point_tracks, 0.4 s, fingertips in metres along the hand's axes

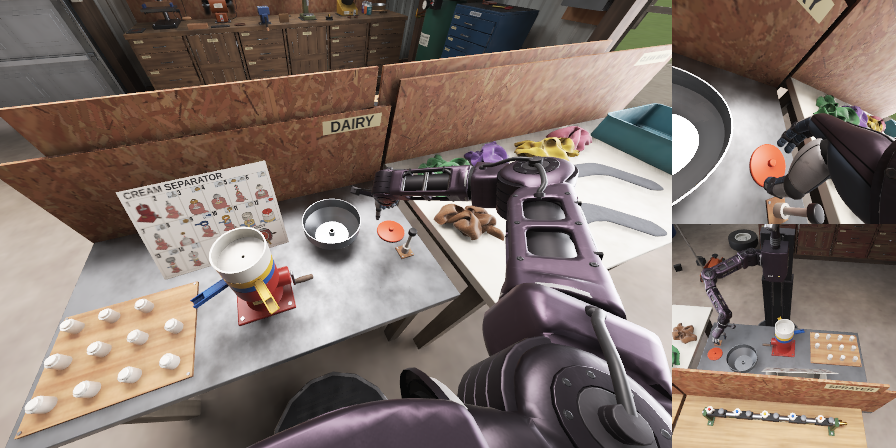R 142 -41 723, -1 67 74, 38 -68 63, 41, tips 12 12 104, 20 66 105, 5 66 105, -9 34 56, -18 33 50. Base. Head -18 50. Camera 683, 0 -64 -77
0: (385.9, 179.9, 0.635)
1: (376.6, 216.5, 0.704)
2: (381.5, 204.4, 0.742)
3 thumb: (0.012, 0.012, 0.104)
4 index: (0.020, 0.066, 0.105)
5 middle: (0.005, 0.066, 0.105)
6 ring: (-0.009, 0.034, 0.056)
7 little: (-0.018, 0.033, 0.050)
base: (0.000, 0.000, 0.000)
head: (-0.313, 0.874)

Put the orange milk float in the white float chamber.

0: (400.9, 193.8, 0.702)
1: (389.0, 224.3, 0.778)
2: (397.0, 214.1, 0.810)
7 little: (-0.018, 0.032, 0.050)
